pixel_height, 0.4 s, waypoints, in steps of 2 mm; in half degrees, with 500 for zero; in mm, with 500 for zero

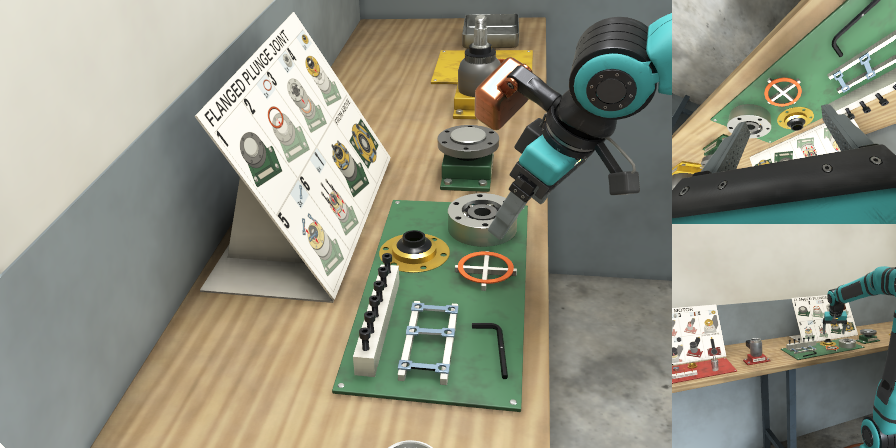R 191 505 847, -34 90 28, -65 0 -76, 92. Camera 1427, -4 51 86, 100 8 0

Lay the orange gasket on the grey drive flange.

R518212446508513507500
